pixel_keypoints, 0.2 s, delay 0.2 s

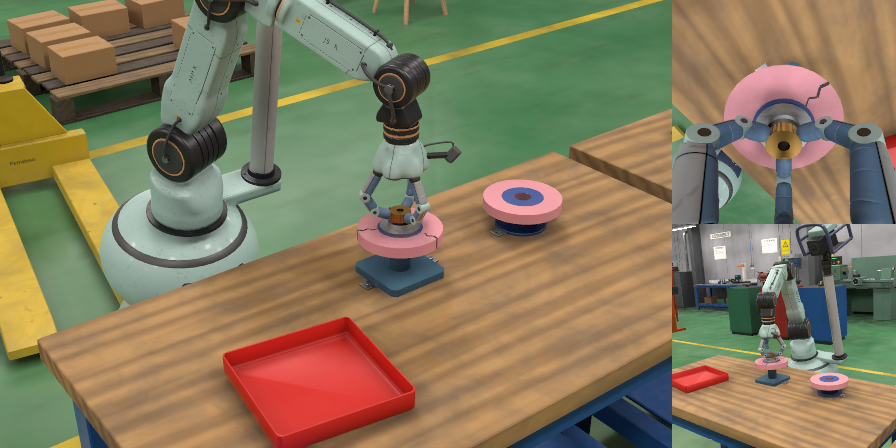R 111 -12 1732, 2 88 48, -43 44 -79, 32, tips 0 -24 132, 21 12 132, -21 12 132. Base. Camera 1786, -2 -88 -48

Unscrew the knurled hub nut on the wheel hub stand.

R563394500558481497568494503t500508496i488493493m511494494 B500500500
